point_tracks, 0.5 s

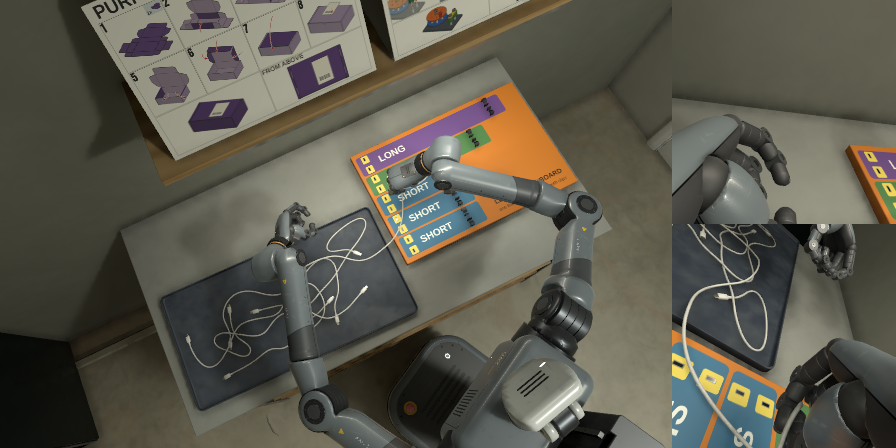R 183 -99 1520, 4 22 98, -98 20 -1, 0, tips 14 50 104, 24 42 105, 6 45 63, -14 43 56. L -67 -10 1460, 73 -12 67, 52 74 -43, 9, tips 18 -29 107, 26 -64 109, 6 -43 74, -13 -40 66. Base. Camera 1508, -5 -29 -96
0: (403.0, 175.4, 1.403)
1: (402.7, 187.5, 1.520)
2: (395.8, 188.8, 1.520)
3: (0.014, 0.050, 0.104)
4: (0.024, 0.042, 0.105)
5: (0.006, 0.045, 0.063)
6: (-0.014, 0.043, 0.056)
10: (275.0, 224.8, 1.380)
11: (313.0, 223.2, 1.454)
12: (307.8, 215.6, 1.467)
13: (0.018, -0.029, 0.107)
14: (0.026, -0.064, 0.109)
15: (0.006, -0.043, 0.074)
16: (-0.013, -0.040, 0.066)
base: (0.000, 0.000, 0.000)

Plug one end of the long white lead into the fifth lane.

0: (399.4, 187.8, 1.420)
1: (399.5, 199.0, 1.537)
2: (392.7, 200.3, 1.537)
3: (0.020, 0.060, 0.098)
4: (0.023, 0.033, 0.097)
6: (-0.013, 0.043, 0.056)
10: (275.0, 224.8, 1.380)
11: (312.9, 223.2, 1.455)
12: (307.8, 215.6, 1.467)
14: (0.025, -0.064, 0.109)
15: (0.006, -0.044, 0.074)
16: (-0.013, -0.040, 0.067)
